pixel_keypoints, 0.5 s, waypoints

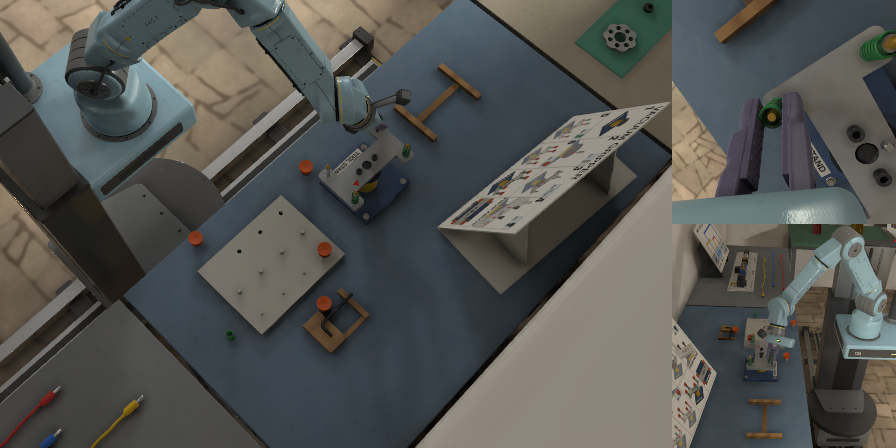R 92 -206 1654, 48 11 87, 39 86 -33, 14. Base. Camera 2387, 2 -37 -93

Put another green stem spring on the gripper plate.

R517334507541348505545359508 B500500500
